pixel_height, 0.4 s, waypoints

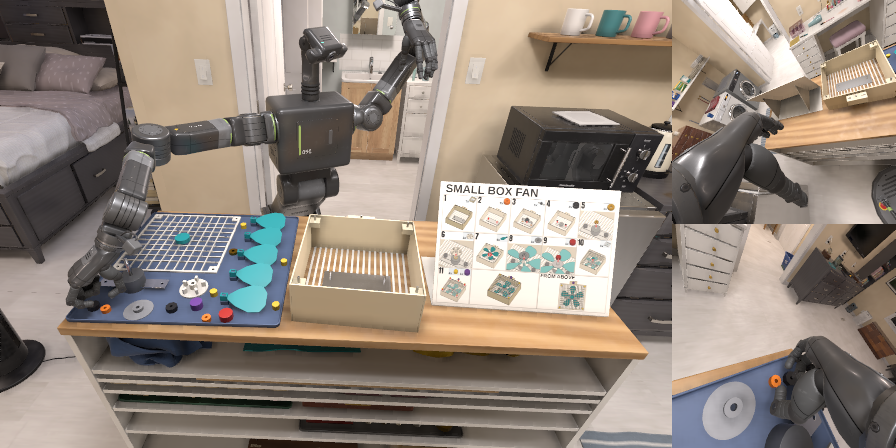R -513 608 585, 0 100 0, -77 0 -64, 16, tips 17 25 106, 17 69 108, 6 43 74, -10 40 66, -22 39 60. L 236 198 1166, 0 100 0, -40 0 92, 96, tips 15 12 123, 21 -106 124, 4 -106 125, -13 -107 122, -28 -104 102. Base. Camera 640, 2 55 84, 100 -3 0

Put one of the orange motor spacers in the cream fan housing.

R106309006500500500501t499500500i500500500m500500501r500500501l500500500 B500500500
